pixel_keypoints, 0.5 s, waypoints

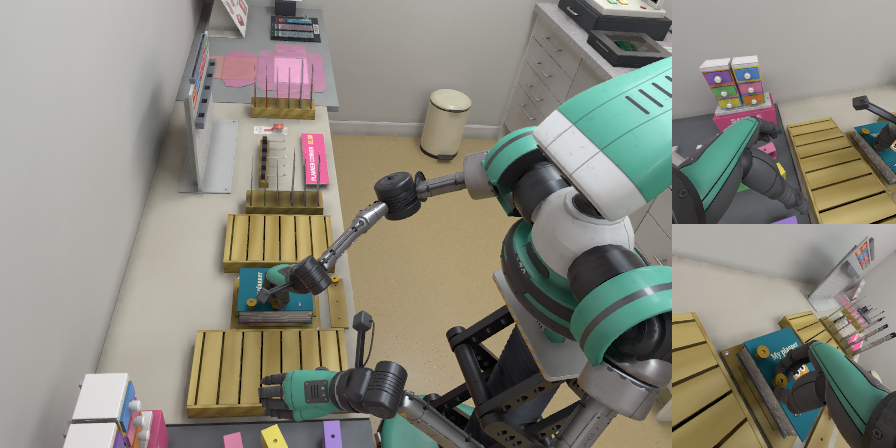R -137 184 1247, -11 73 68, -54 -62 57, 13, tips 13 36 124, 25 64 125, 6 63 124, -10 43 56, -22 42 51. L -65 278 940, -17 26 95, 98 -4 18, 96, tips 15 12 123, 21 -106 124, 4 -106 125, -13 -107 122, -28 -104 102. Base. Camera 1001, 9 -75 -65

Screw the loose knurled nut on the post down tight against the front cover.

R443564500443620503439611497t511536481i495477491m499485493r500499500l500500500 L470736500 B500500500
